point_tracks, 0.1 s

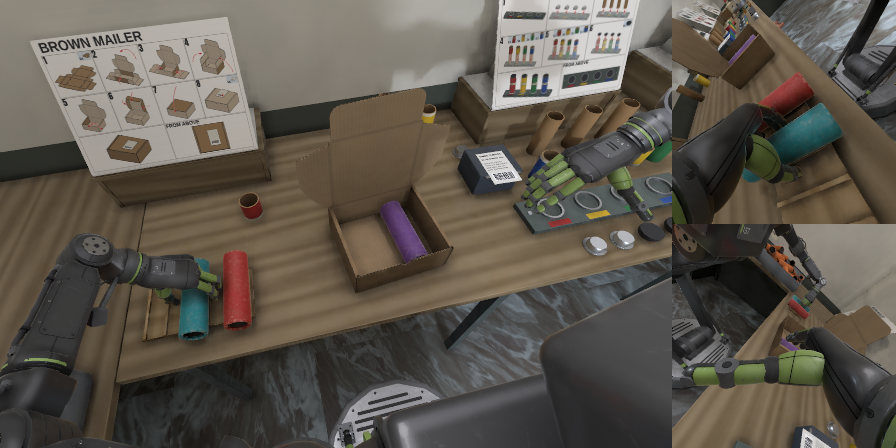R 434 -41 608, -16 63 76, -94 14 -31, 96, tips 106 -16 70, 22 113 121, 4 117 123, -13 115 119, -30 108 100. L -309 160 693, 2 58 81, -97 20 -12, 68, tips 15 -5 125, 24 -89 126, 6 -89 125, -10 -40 66, -21 -39 59. Base. Camera 686, -3 -59 -81
0: (611.8, 151.4, 0.518)
1: (581.7, 198.1, 0.627)
2: (538.5, 205.5, 0.590)
3: (0.106, -0.016, 0.070)
4: (0.022, 0.113, 0.121)
5: (0.004, 0.117, 0.123)
6: (-0.013, 0.115, 0.119)
7: (-0.030, 0.108, 0.100)
10: (169.3, 270.9, 0.596)
11: (173.1, 300.8, 0.688)
12: (214.3, 291.5, 0.699)
13: (0.015, -0.005, 0.125)
14: (0.024, -0.089, 0.126)
15: (0.006, -0.089, 0.125)
16: (-0.010, -0.040, 0.066)
17: (-0.021, -0.039, 0.059)
base: (0.000, 0.000, 0.000)

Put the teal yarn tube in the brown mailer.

0: (611.8, 151.4, 0.517)
1: (581.6, 198.1, 0.627)
2: (538.5, 205.5, 0.590)
4: (0.022, 0.114, 0.121)
5: (0.004, 0.116, 0.124)
7: (-0.030, 0.109, 0.099)
10: (169.2, 270.8, 0.596)
11: (175.1, 300.3, 0.689)
12: (212.4, 291.9, 0.698)
13: (0.015, -0.009, 0.125)
14: (0.024, -0.085, 0.126)
15: (0.006, -0.084, 0.125)
17: (-0.022, -0.039, 0.059)
